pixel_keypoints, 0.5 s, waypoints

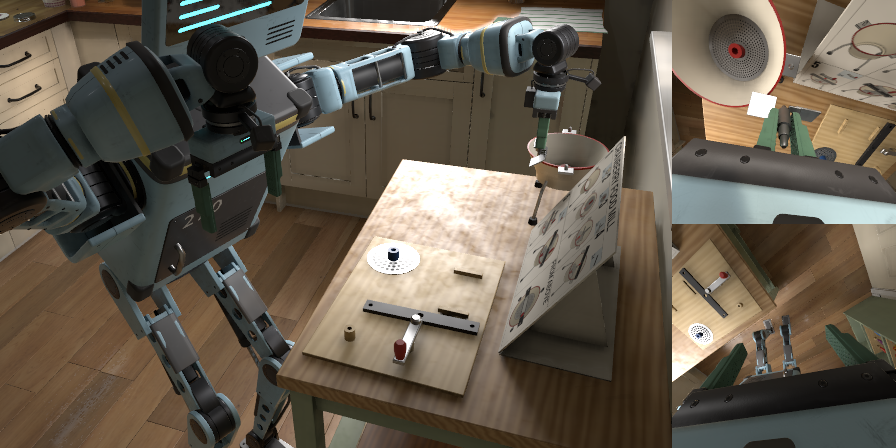R -130 -28 898, 4 84 55, -67 43 -61, 110. L 444 -181 1397, 4 84 54, -34 52 -78, 17. Base. Camera 853, -4 -84 -55

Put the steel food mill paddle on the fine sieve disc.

R395351500 L743273545733352548734347538 B500500500
